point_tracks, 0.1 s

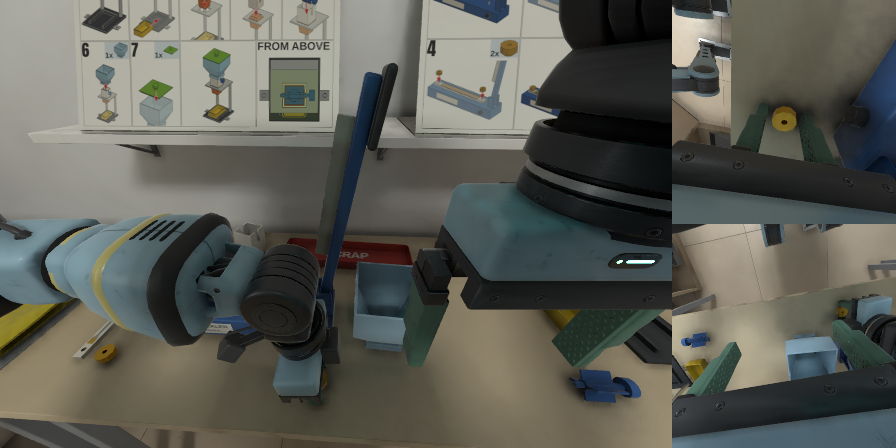R 120 91 168, 0 84 55, -100 0 0, 110. L -28 241 348, 13 83 54, 4 -55 84, 38. Base. Camera 1156, 0 -84 -54
0: (596.3, 201.5, 0.102)
1: (581.3, 344.1, 0.168)
2: (407.8, 344.2, 0.168)
10: (300.7, 334.2, 0.283)
11: (319.0, 358.2, 0.372)
12: (314.8, 400.5, 0.324)
base: (0.000, 0.000, 0.000)

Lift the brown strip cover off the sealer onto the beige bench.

0: (596.2, 201.6, 0.102)
1: (581.3, 344.1, 0.168)
2: (407.8, 344.2, 0.168)
10: (300.1, 330.2, 0.278)
11: (318.7, 355.4, 0.367)
12: (314.5, 397.9, 0.319)
